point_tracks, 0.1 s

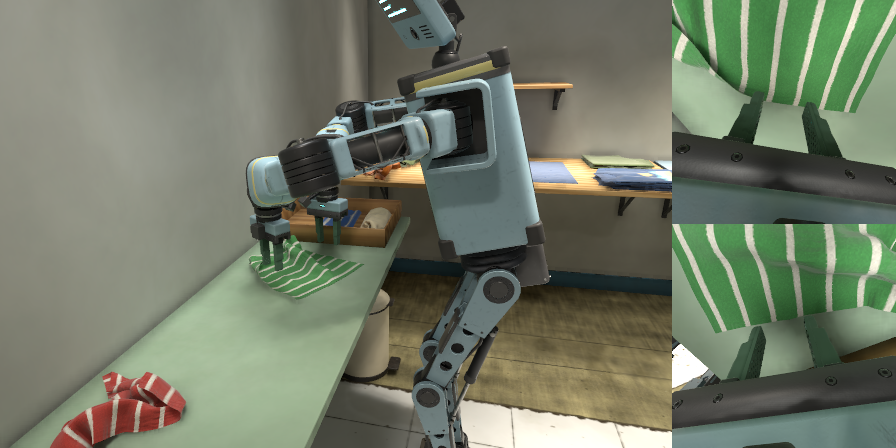R -21 44 1383, 4 95 31, -85 -13 50, 44. L -163 100 1230, 3 95 32, 67 22 -71, 44. Base. Camera 548, -3 -95 -32
0: (325.8, 198.0, 1.346)
1: (337.1, 239.7, 1.367)
2: (318.4, 236.5, 1.400)
10: (268.0, 217.5, 1.192)
11: (278.9, 265.3, 1.208)
12: (264.5, 258.5, 1.253)
base: (0.000, 0.000, 0.000)

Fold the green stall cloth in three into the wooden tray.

0: (325.8, 199.2, 1.344)
1: (337.2, 240.9, 1.366)
2: (318.5, 237.6, 1.398)
10: (268.5, 218.3, 1.193)
11: (279.2, 266.2, 1.208)
12: (265.2, 259.1, 1.254)
